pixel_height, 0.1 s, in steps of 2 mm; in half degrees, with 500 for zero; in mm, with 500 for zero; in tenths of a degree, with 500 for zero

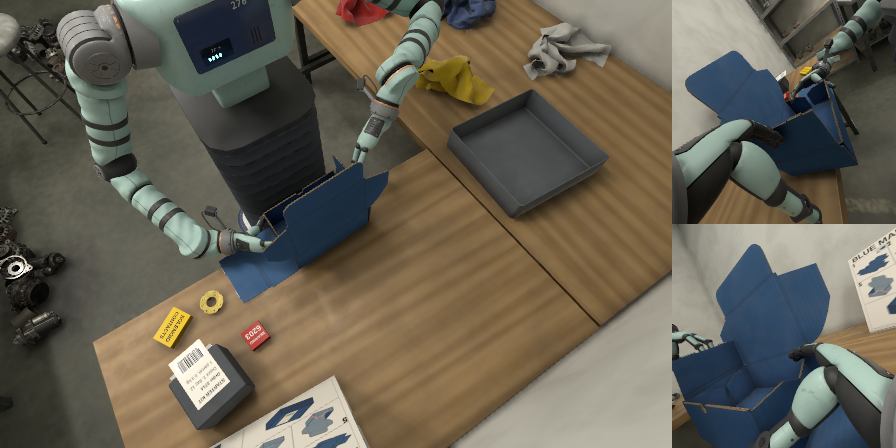R -184 813 407, 76 22 61, 64 -22 -73, 81, tips 13 -23 96, 20 101 98, 11 103 97. L 17 737 546, -14 99 -6, 42 11 90, 81, tips 13 9 103, 17 -86 105, 3 -89 105. Base. Camera 1710, -6 89 45, 100 6 0

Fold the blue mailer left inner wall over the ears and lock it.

R281228446503500501499t499500500i498500499m490498502 L354167482490506501499t500498501i500502501m500503500 B500500500
